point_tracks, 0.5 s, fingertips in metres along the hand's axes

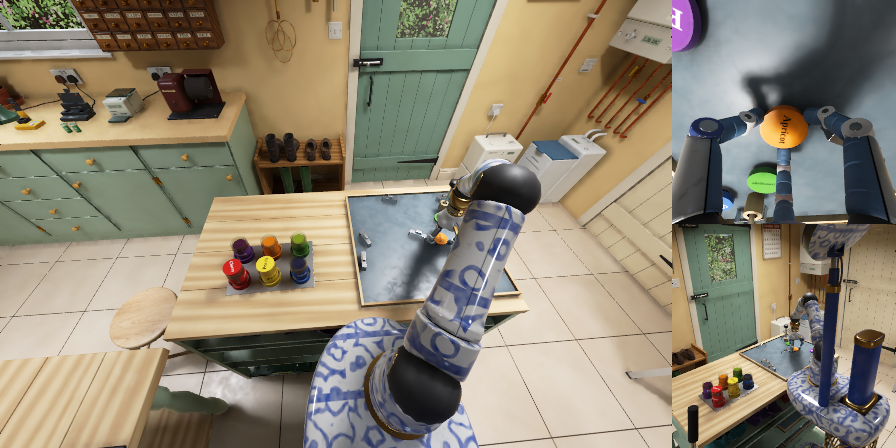R 394 53 891, 1 64 77, -84 -41 35, 50, tips 0 -33 146, 29 16 146, -29 17 146. Base. Head -4 50. Camera 742, 0 -64 -77
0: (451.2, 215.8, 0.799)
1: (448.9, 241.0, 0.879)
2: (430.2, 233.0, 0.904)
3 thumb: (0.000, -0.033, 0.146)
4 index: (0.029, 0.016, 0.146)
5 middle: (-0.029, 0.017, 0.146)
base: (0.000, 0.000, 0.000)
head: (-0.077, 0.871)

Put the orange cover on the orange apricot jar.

0: (451.0, 208.0, 0.769)
1: (446.5, 234.0, 0.851)
2: (431.4, 227.6, 0.871)
3 thumb: (0.000, -0.024, 0.143)
4 index: (0.016, 0.009, 0.142)
5 middle: (-0.016, 0.010, 0.142)
